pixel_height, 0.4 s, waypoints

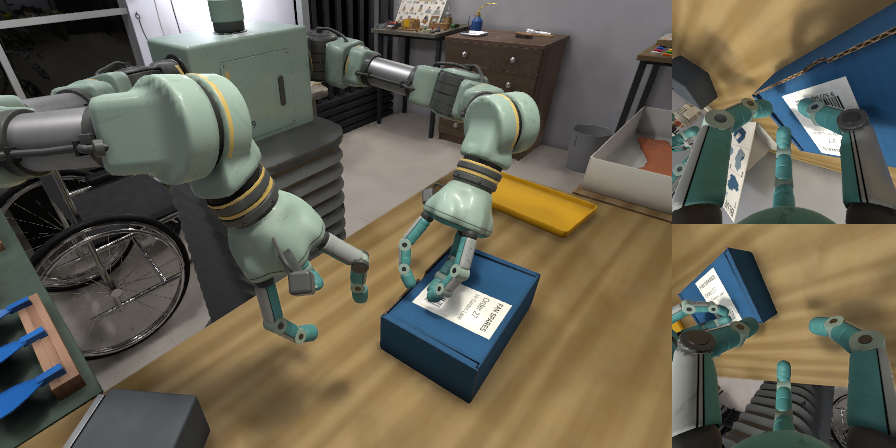R -26 322 326, 39 91 10, -92 38 13, 60, tips 0 -38 147, 33 19 147, -33 19 147. L 110 388 416, -41 82 -39, 60 57 56, 31, tips 0 26 148, 20 -11 147, -19 -11 147. Base. Camera 485, -3 56 83, 100 5 0

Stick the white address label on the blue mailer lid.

R325298164500500500499t500499500i500500500m500500500 L447245129502498497501t500498499i500500500m500499500 B500500500
